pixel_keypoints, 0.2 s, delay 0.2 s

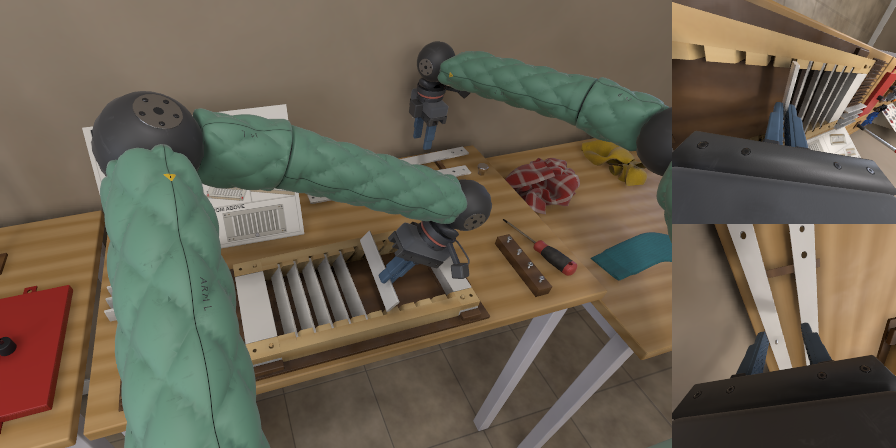R 229 -225 1131, -1 72 69, 32 66 -68, 47. L 102 103 836, -57 65 50, -78 -25 -57, 5. Base. Camera 736, 1 -72 -70

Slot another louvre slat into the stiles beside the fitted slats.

R592310500 L588525506544581508550584504 B500500500
